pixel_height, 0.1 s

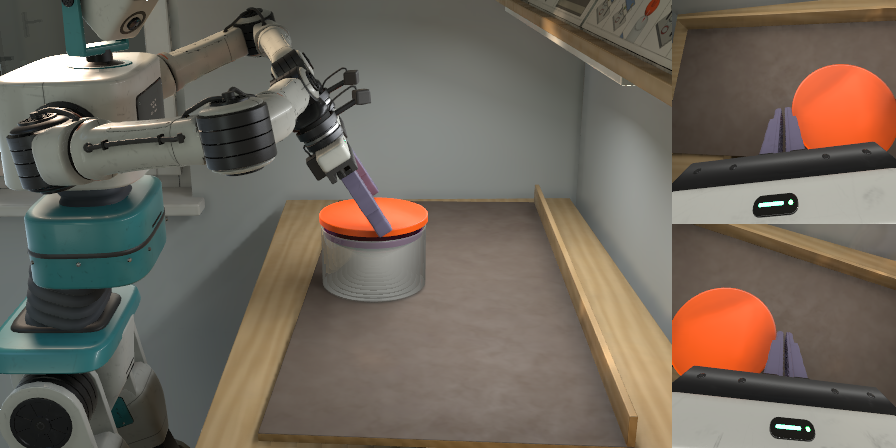R 64 448 1321, 51 86 2, 5 -1 -100, 4. L 52 447 1537, 52 85 2, 5 0 -100, 6. Base. Camera 603, -1 32 95, 100 2 0

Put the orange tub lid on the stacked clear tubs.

R380225154501500500503 L368189154499500500503 B500500500
